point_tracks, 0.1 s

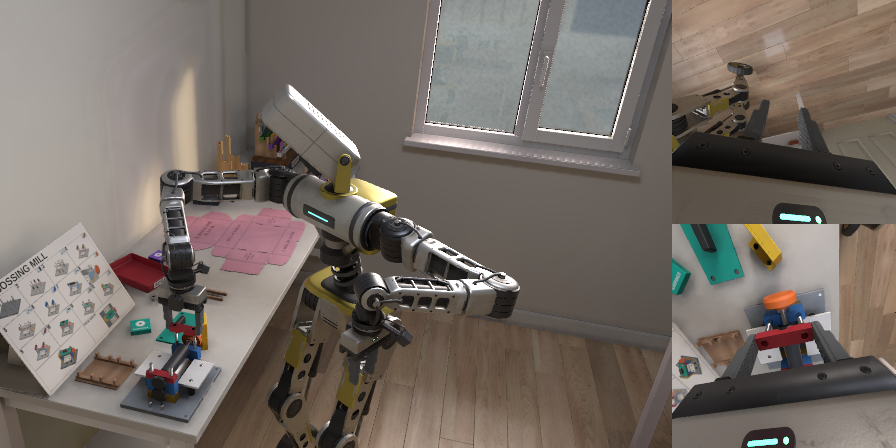R -391 265 1524, -7 90 44, 97 16 -19, 73. L 56 320 1270, -7 89 45, -69 28 -66, 40. Base. Camera 1072, 6 -90 -44
0: (181.1, 286.1, 1.472)
1: (166.9, 322.1, 1.533)
2: (200.0, 329.2, 1.515)
10: (366.2, 326.8, 1.216)
11: (351.4, 378.4, 1.250)
12: (370.1, 365.9, 1.290)
base: (0.000, 0.000, 0.000)

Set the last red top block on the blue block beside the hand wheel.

0: (181.1, 287.2, 1.473)
1: (169.3, 323.3, 1.534)
2: (198.5, 329.5, 1.519)
10: (366.1, 326.7, 1.216)
11: (351.3, 378.3, 1.250)
12: (370.0, 365.8, 1.290)
